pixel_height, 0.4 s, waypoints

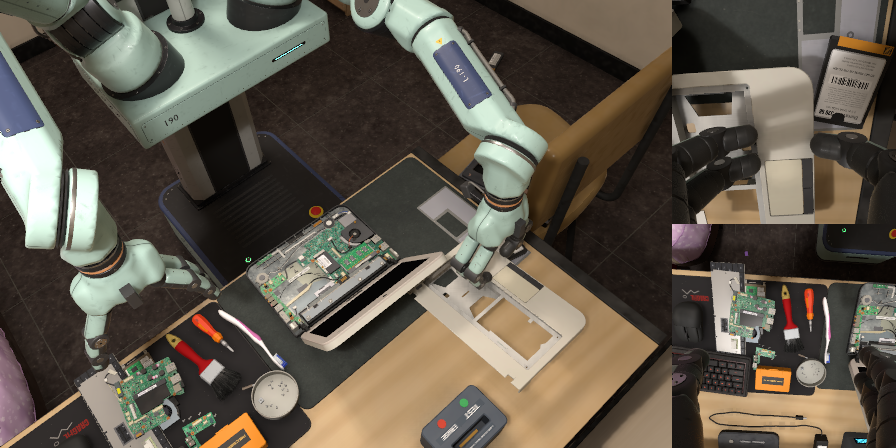R -323 723 342, 0 100 0, 77 0 64, 152, tips 0 -92 177, 15 90 178, -15 90 178. L 217 899 515, 4 99 -10, 77 4 64, 48, tips 0 37 163, 15 -34 160, -15 -34 160. Camera 958, -6 82 57, 100 8 0

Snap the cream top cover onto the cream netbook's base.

R154319235 L506235124501455501485t500479491i500518492m500518492
